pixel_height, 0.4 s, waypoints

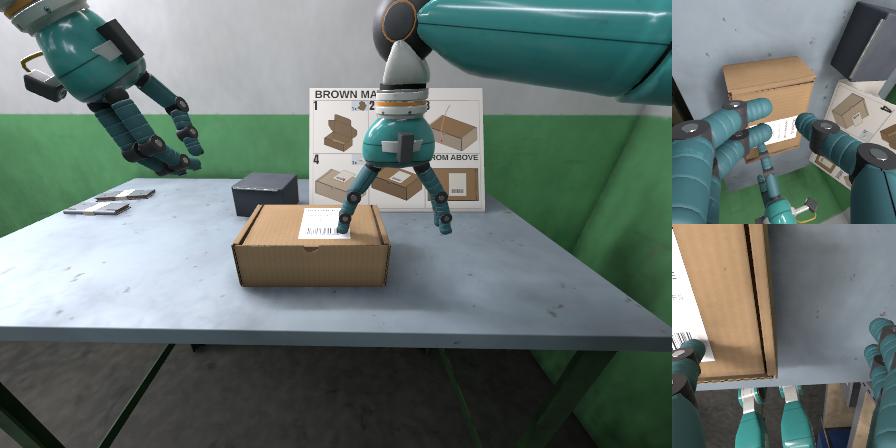R 84 178 343, 4 100 0, 100 -4 0, 126, tips 0 -74 146, 12 74 146, -12 74 147. L -191 76 339, 34 87 36, -1 -38 93, 18, tips 0 18 145, 12 -17 146, -12 -17 147. Base. Camera 268, 0 47 89, 100 0 0

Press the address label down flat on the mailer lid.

R394207114499499498500t500502501i500500500m500500499 L186153191500500500537t500521500i500480500m500480500 B500500500
